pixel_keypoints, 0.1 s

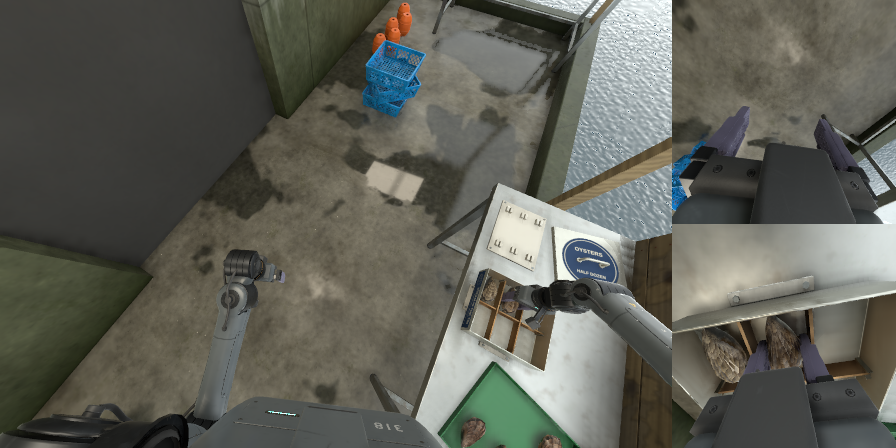R 629 276 800, 0 37 93, 87 46 -18, 44. L -230 176 749, 0 37 93, 100 9 -4, 94. Base. Camera 870, 0 -37 -93

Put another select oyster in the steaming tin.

R702611501663605503685623500 L419567500 B500500500
